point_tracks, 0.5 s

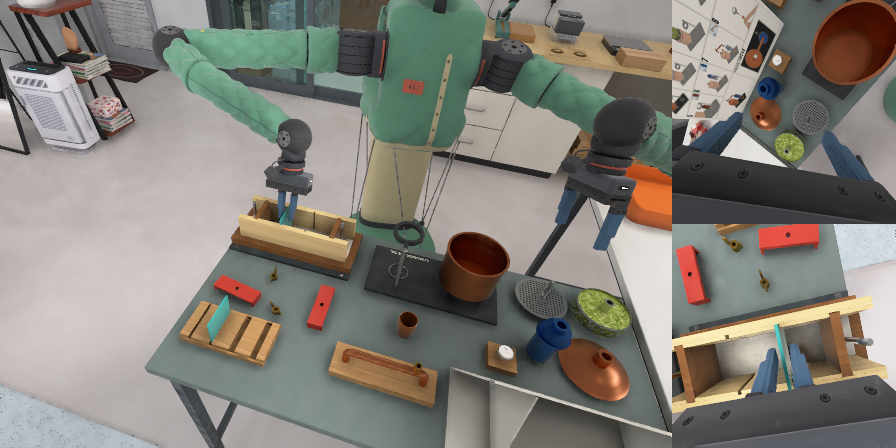R -133 -25 984, -15 90 41, -96 -23 16, 18. L 486 12 730, -10 91 40, -5 -41 91, 110. Base. Camera 1525, 6 -72 -69
0: (289.7, 170.7, 0.935)
1: (292.0, 215.2, 0.981)
2: (278.7, 212.0, 0.987)
10: (602.8, 170.7, 0.682)
11: (559.4, 216.2, 0.789)
12: (602.5, 244.0, 0.671)
base: (0.000, 0.000, 0.000)

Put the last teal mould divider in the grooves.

0: (287.5, 161.3, 0.907)
1: (291.1, 207.9, 0.952)
2: (275.2, 204.1, 0.959)
10: (603.1, 170.5, 0.682)
11: (559.5, 216.1, 0.789)
12: (602.6, 243.8, 0.671)
